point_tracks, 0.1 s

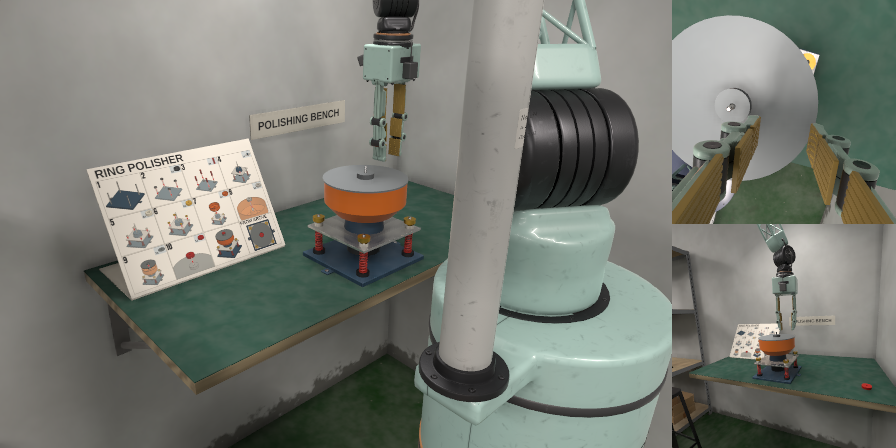R 125 -185 1317, -1 92 39, 64 -29 71, 53. Base. Camera 625, 1 -92 -39
0: (389.2, 96.9, 1.270)
1: (377.8, 149.8, 1.291)
2: (395.1, 144.1, 1.343)
base: (0.000, 0.000, 0.000)

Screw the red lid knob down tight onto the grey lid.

0: (402.7, 101.1, 1.298)
1: (393.5, 153.2, 1.317)
2: (406.0, 146.5, 1.374)
